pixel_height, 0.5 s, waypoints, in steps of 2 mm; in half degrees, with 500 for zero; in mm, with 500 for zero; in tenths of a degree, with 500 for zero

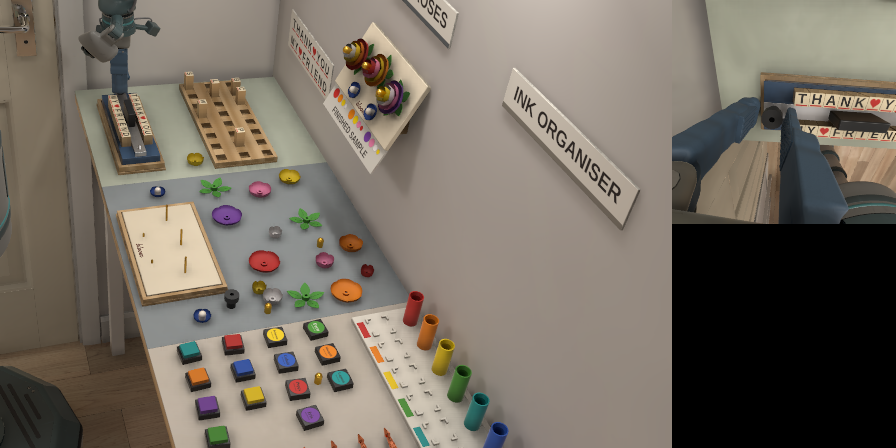R -340 967 1621, 0 100 0, 15 0 -99, 31. Base. Camera 1886, 8 62 78, 99 -13 0

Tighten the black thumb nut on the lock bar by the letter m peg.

R122086457500446499469 B500500500
